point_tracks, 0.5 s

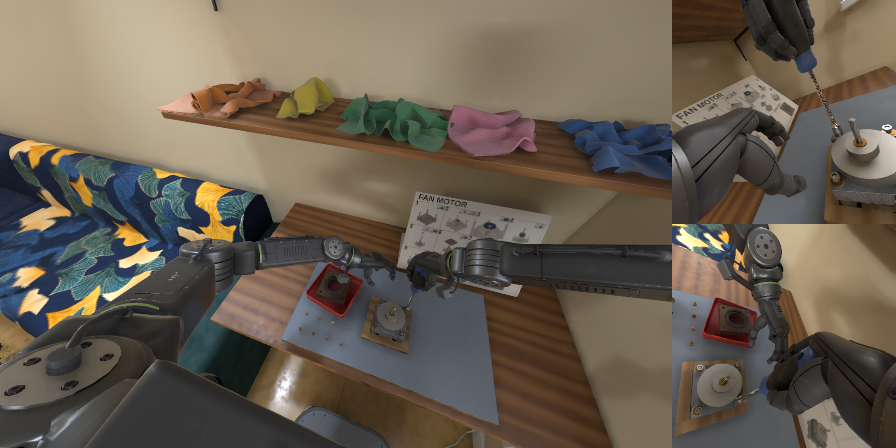R 207 146 565, 0 75 67, -46 -59 66, 22, tips 12 21 104, 20 55 106, 5 55 105, -9 36 47, -18 35 43. L 141 171 689, 39 76 52, -91 40 9, 49, tips 13 -8 104, 20 -70 106, 5 -70 105, -8 -34 55, -18 -33 50. Base. Camera 753, 0 -70 -71
0: (430.6, 249.0, 0.485)
1: (423.2, 287.2, 0.551)
2: (411.5, 274.6, 0.579)
3: (0.012, 0.021, 0.104)
4: (0.020, 0.055, 0.106)
5: (0.005, 0.055, 0.105)
6: (-0.009, 0.036, 0.047)
7: (-0.018, 0.035, 0.043)
10: (368.8, 251.5, 0.627)
11: (370.6, 282.9, 0.692)
12: (391.4, 274.3, 0.686)
13: (0.013, -0.008, 0.104)
14: (0.020, -0.070, 0.106)
15: (0.005, -0.070, 0.105)
16: (-0.008, -0.034, 0.055)
17: (-0.018, -0.033, 0.050)
base: (0.000, 0.000, 0.000)

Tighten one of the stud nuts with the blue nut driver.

0: (430.4, 247.1, 0.483)
1: (423.2, 280.5, 0.560)
2: (412.4, 276.5, 0.569)
3: (0.013, 0.031, 0.102)
4: (0.018, 0.046, 0.104)
5: (0.006, 0.052, 0.105)
6: (-0.008, 0.036, 0.047)
10: (368.5, 251.3, 0.627)
11: (370.3, 282.7, 0.693)
12: (391.3, 274.1, 0.686)
13: (0.013, -0.009, 0.105)
